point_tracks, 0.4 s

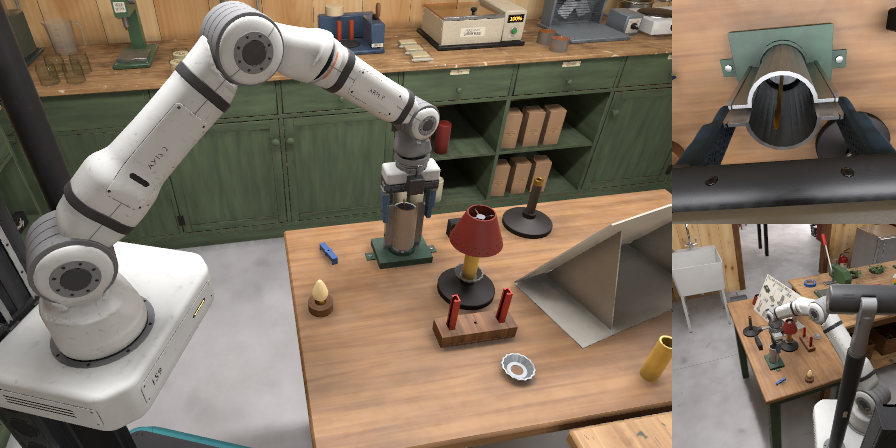R 153 -22 1043, 1 80 60, 98 -11 13, 85. Base. Camera 735, -1 -80 -60
0: (410.1, 164.6, 0.971)
1: (382.0, 215.6, 1.036)
2: (428.8, 210.2, 1.050)
base: (0.000, 0.000, 0.000)

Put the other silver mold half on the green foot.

0: (409.5, 168.1, 0.977)
1: (383.6, 218.0, 1.044)
2: (426.1, 213.0, 1.056)
base: (0.000, 0.000, 0.001)
